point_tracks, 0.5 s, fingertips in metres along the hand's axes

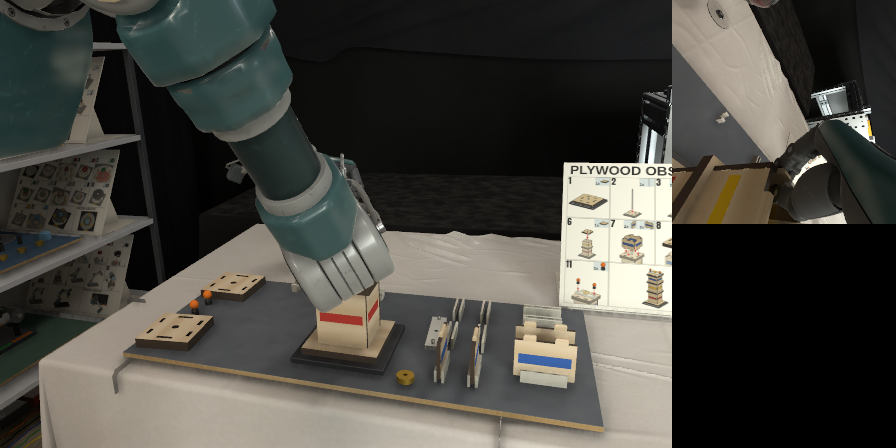R 23 -4 939, 52 85 12, 38 -36 85, 1, tips 15 38 124, 24 53 126, 7 55 125, -10 43 56, -22 42 50. Base. Camera 498, -5 -96 -29
0: (311.8, 160.4, 0.925)
1: (346.3, 223.0, 0.930)
2: (350.8, 218.6, 0.948)
3 thumb: (0.015, 0.038, 0.124)
4 index: (0.024, 0.053, 0.126)
5 middle: (0.007, 0.055, 0.125)
6 ring: (-0.010, 0.043, 0.056)
7 little: (-0.022, 0.042, 0.050)
base: (0.000, 0.000, 0.000)

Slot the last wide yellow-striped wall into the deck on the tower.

0: (310.9, 157.8, 0.924)
1: (345.2, 220.7, 0.929)
2: (350.2, 215.9, 0.949)
3 thumb: (0.015, 0.036, 0.125)
4 index: (0.024, 0.055, 0.126)
5 middle: (0.007, 0.057, 0.125)
6 ring: (-0.010, 0.044, 0.056)
7 little: (-0.021, 0.041, 0.051)
